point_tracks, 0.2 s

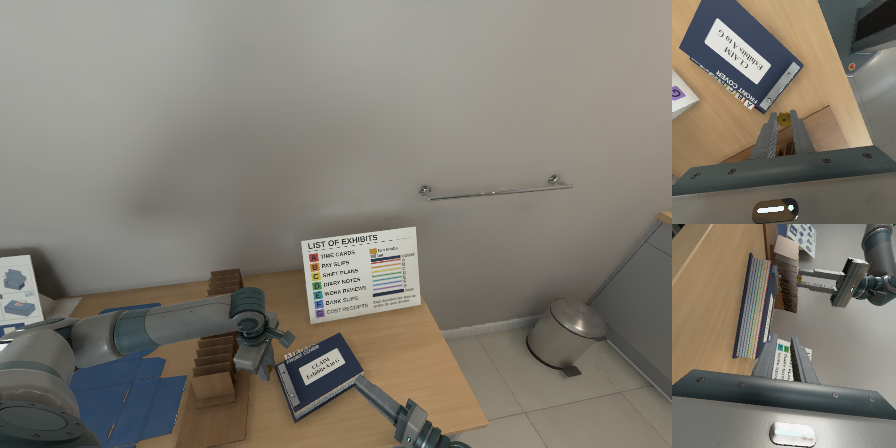R 64 419 697, -76 -34 55, -4 -82 -56, 24. L -180 384 705, 0 81 59, -22 58 -79, 24. Base. Camera 852, 0 -81 -59
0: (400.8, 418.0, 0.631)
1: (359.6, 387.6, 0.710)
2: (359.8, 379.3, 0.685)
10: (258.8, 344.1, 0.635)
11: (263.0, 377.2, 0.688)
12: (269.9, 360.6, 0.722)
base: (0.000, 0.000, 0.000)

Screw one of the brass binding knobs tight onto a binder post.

0: (400.8, 418.0, 0.631)
1: (359.5, 387.6, 0.710)
2: (359.8, 379.4, 0.685)
10: (268.1, 337.2, 0.658)
11: (273.0, 368.7, 0.714)
12: (276.3, 355.0, 0.744)
